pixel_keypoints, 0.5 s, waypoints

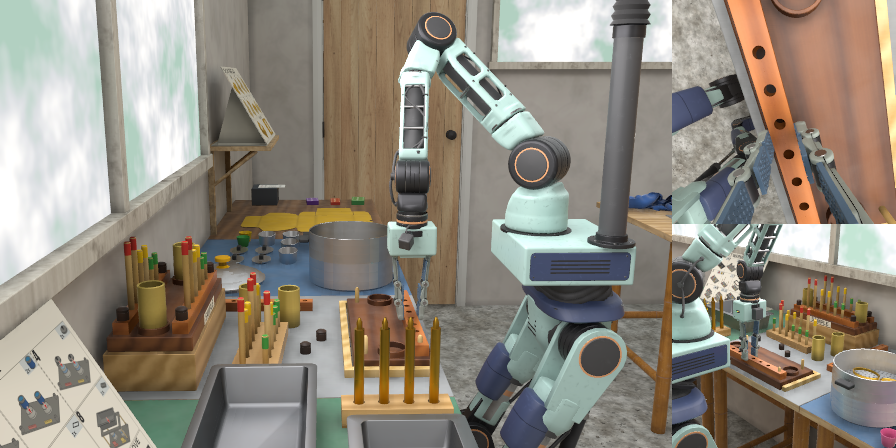R 156 178 1430, 1 97 22, -100 1 -2, 27. Base. Camera 541, 0 -98 -21

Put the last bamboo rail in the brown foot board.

R574535499587617499558618499
